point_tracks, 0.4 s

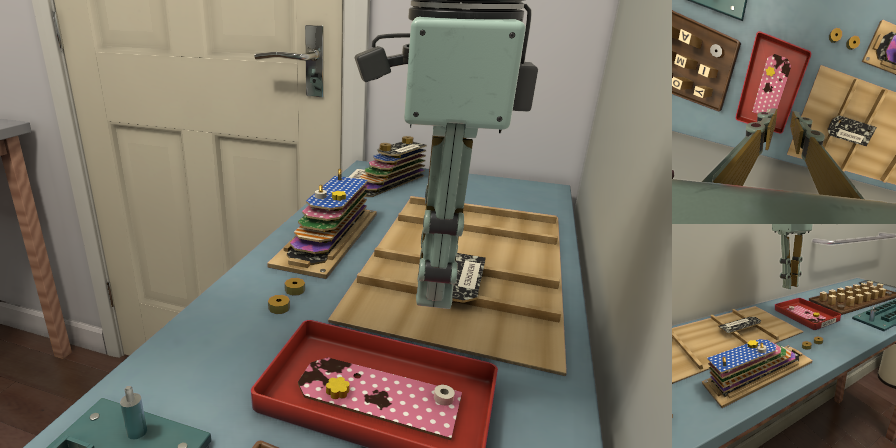R 100 50 514, -1 91 42, 18 -41 89, 29. Camera 1302, 1 -91 -41
0: (447.7, 158.1, 0.463)
1: (434.6, 285.8, 0.492)
2: (435.0, 261.1, 0.536)

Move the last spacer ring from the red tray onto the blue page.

0: (463.3, 230.5, 0.453)
1: (450.5, 357.8, 0.480)
2: (449.4, 327.2, 0.524)
